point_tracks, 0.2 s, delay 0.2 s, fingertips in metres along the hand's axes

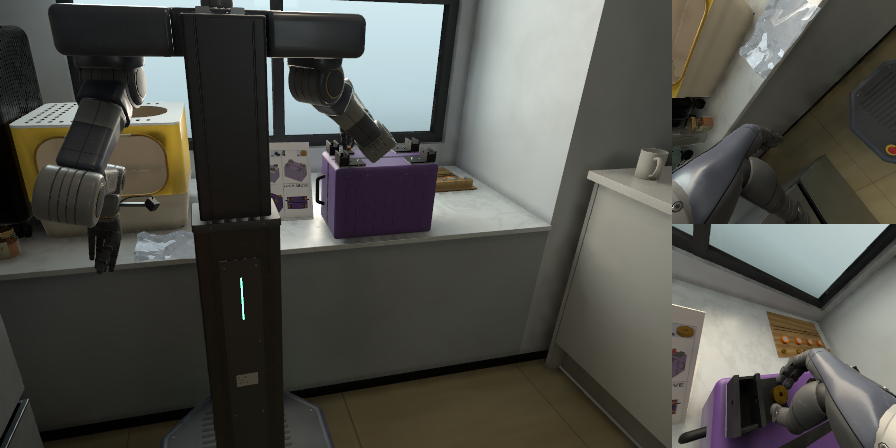R 41 -286 1674, -5 91 42, 39 -37 84, 28, tips 14 25 124, 24 68 125, 6 68 125, -10 40 62, -22 41 56. L -565 108 1127, -15 98 -10, 30 -5 -95, 96, tips 15 12 123, 21 -106 124, 4 -106 125, -13 -107 122, -28 -104 102. Base. Camera 1392, 3 -91 -41
0: (348.2, 111.1, 1.624)
1: (343.7, 145.9, 1.654)
2: (348.7, 142.9, 1.695)
3 thumb: (0.014, 0.025, 0.124)
4 index: (0.024, 0.068, 0.125)
5 middle: (0.006, 0.068, 0.125)
6 ring: (-0.010, 0.040, 0.062)
7 little: (-0.022, 0.041, 0.056)
10: (113.8, 219.0, 1.139)
11: (99.5, 268.3, 1.072)
12: (108.1, 266.2, 1.183)
13 thumb: (0.015, 0.012, 0.123)
14 index: (0.021, -0.106, 0.124)
15 middle: (0.004, -0.106, 0.125)
16 ring: (-0.013, -0.107, 0.122)
17 little: (-0.028, -0.104, 0.102)
base: (0.000, 0.000, 0.000)

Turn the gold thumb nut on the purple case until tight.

0: (349.0, 111.2, 1.627)
1: (349.0, 146.3, 1.654)
2: (344.4, 142.9, 1.696)
3 thumb: (0.015, 0.026, 0.124)
5 middle: (0.006, 0.069, 0.125)
6 ring: (-0.010, 0.040, 0.065)
7 little: (-0.021, 0.041, 0.057)
10: (113.8, 219.0, 1.139)
11: (99.4, 268.3, 1.072)
12: (108.1, 266.2, 1.183)
